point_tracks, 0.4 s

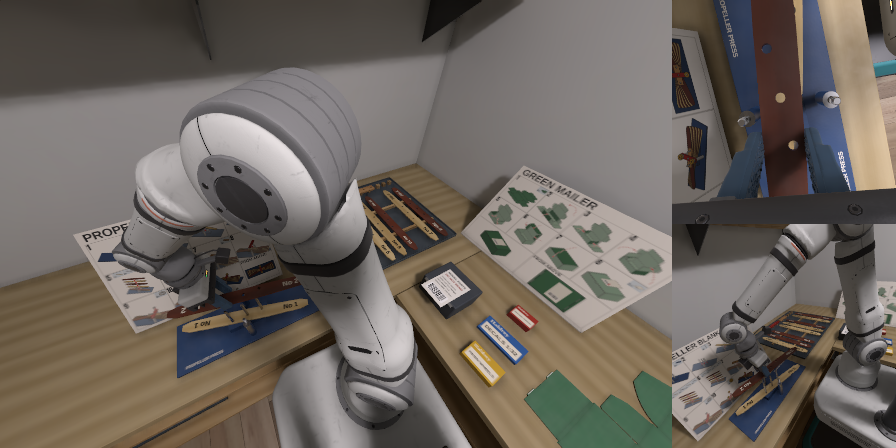R -271 180 552, 23 62 75, 32 68 -66, 33. Base. Camera 660, 0 -70 -71
0: (190.1, 274.0, 0.462)
1: (224.9, 286.7, 0.569)
2: (224.8, 305.9, 0.534)
base: (0.000, 0.000, 0.000)

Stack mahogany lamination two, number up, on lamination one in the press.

0: (186.9, 282.3, 0.473)
1: (221.6, 299.8, 0.568)
2: (221.1, 307.2, 0.554)
